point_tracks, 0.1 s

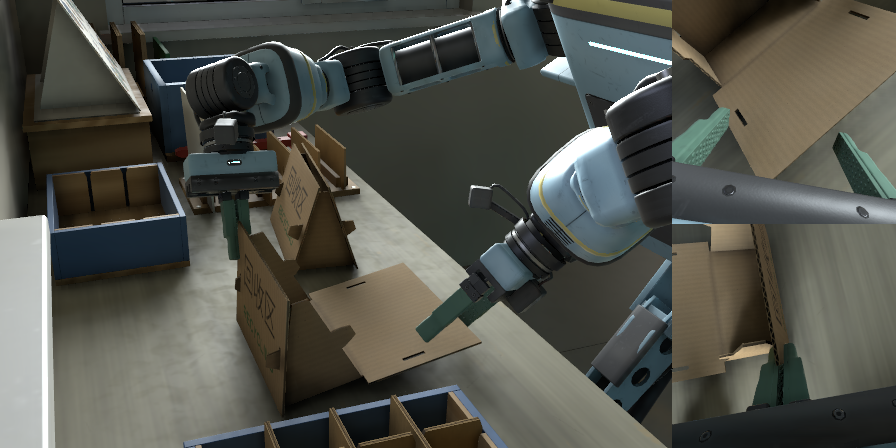R -121 32 947, 12 99 -11, -94 7 -34, 2. L 130 118 888, -67 66 33, 46 3 89, 106. Camera 1268, 0 -92 -40
0: (228.3, 155.2, 0.959)
1: (246.8, 248.1, 0.950)
2: (229.3, 249.6, 0.943)
10: (522.5, 257.3, 0.849)
11: (462.3, 319.1, 0.944)
12: (426.5, 328.5, 0.832)

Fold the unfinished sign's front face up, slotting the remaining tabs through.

0: (227.2, 155.3, 0.958)
1: (245.2, 248.3, 0.949)
2: (229.2, 249.8, 0.943)
10: (521.7, 260.6, 0.848)
11: (463.4, 322.6, 0.944)
12: (424.7, 331.1, 0.834)
